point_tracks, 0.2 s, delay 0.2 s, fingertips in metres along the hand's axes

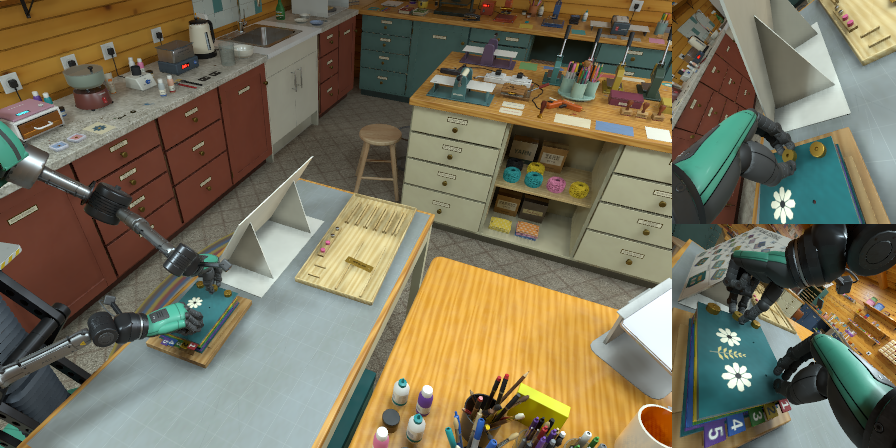R -367 267 1109, 35 58 73, 76 -64 14, 2, tips 15 39 124, 23 56 126, 6 56 126, -10 40 66, -21 39 60. L -347 174 1229, -1 78 62, -9 62 -78, 13, tips 14 -30 125, 24 -57 126, 6 -58 125, -10 -43 56, -22 -41 51. Base. Camera 977, 1 -79 -61
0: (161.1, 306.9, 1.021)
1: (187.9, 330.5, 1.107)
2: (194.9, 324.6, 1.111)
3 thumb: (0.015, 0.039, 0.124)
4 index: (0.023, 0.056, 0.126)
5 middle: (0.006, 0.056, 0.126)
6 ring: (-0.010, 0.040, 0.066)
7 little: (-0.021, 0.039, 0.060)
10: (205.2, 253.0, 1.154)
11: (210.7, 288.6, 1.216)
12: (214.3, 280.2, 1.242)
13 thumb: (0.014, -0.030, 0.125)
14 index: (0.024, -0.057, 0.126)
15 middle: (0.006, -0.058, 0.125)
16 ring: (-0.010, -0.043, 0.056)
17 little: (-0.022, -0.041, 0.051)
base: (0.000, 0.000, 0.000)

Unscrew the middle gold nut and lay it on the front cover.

0: (161.8, 309.5, 1.025)
1: (185.8, 335.0, 1.110)
2: (197.4, 325.5, 1.116)
3 thumb: (0.013, 0.025, 0.126)
4 index: (0.023, 0.055, 0.125)
5 middle: (0.006, 0.055, 0.126)
6 ring: (-0.010, 0.041, 0.066)
10: (205.7, 251.9, 1.152)
11: (212.2, 285.9, 1.219)
12: (213.9, 280.8, 1.234)
13 thumb: (0.017, -0.043, 0.122)
14 index: (0.022, -0.050, 0.123)
15 middle: (0.006, -0.054, 0.123)
16 ring: (-0.010, -0.042, 0.056)
17 little: (-0.021, -0.041, 0.051)
base: (0.000, 0.000, 0.001)
